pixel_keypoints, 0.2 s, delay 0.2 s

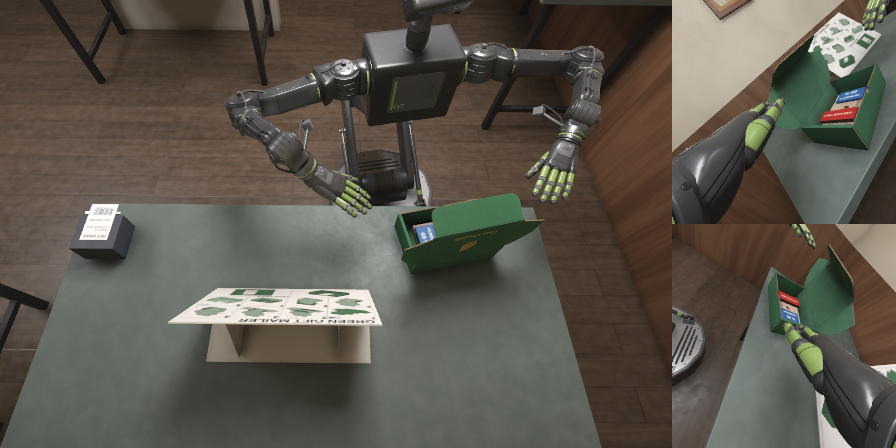R -11 -72 990, -1 45 89, 96 24 -12, 30, tips 55 104 75, 27 144 97, 4 154 102, -18 145 97, -40 123 85. L 551 -99 996, -22 77 59, 45 -46 77, 30, tips 56 -104 75, 27 -143 97, 5 -154 102, -18 -145 97, -40 -123 85. Base. Camera 1763, 1 -46 -89

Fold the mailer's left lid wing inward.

R495422500488456499503462500t500501500i500500500m500500500r500500500l500500500 L739386501710435509709447506t500500500i501500499m500500500r500500500l500500501 B500500500
